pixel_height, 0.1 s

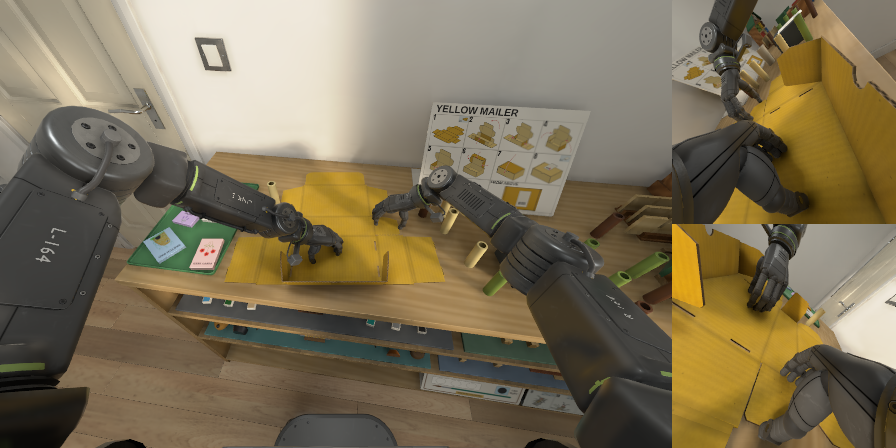R 154 567 497, -11 99 2, -97 -11 21, 59, tips 11 2 104, 18 73 106, 3 73 105, -10 74 102, -23 75 92. L -29 568 384, 0 100 1, -91 1 -41, 55, tips 13 -5 104, 17 -73 105, 3 -73 105, -10 -74 102, -23 -74 92. Base. Head 0 49. Camera 583, 0 75 66, 100 0 0

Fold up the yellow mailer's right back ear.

R386222018500500500484t501506501i500500500m500501500r500500500l500500499 L324258004499500500485t505495500i500500500m500506501r500500500l500500500 B500500500 E500499
